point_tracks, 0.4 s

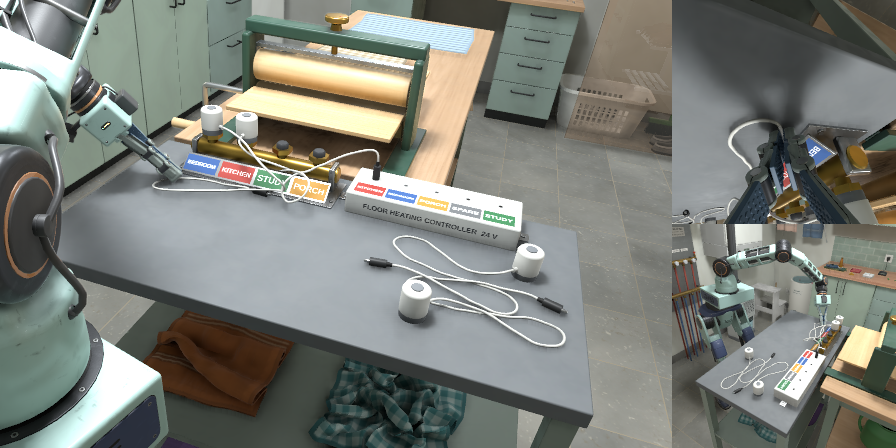R -316 -103 1057, 55 57 61, -30 -54 78, 3. Base. Camera 538, 8 -83 -55
0: (119.9, 126.1, 0.984)
1: (169.8, 171.7, 1.048)
2: (169.0, 166.1, 1.066)
base: (0.000, 0.000, 0.000)

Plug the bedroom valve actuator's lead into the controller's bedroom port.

0: (114.6, 126.5, 0.973)
1: (165.3, 171.8, 1.040)
2: (164.4, 166.8, 1.055)
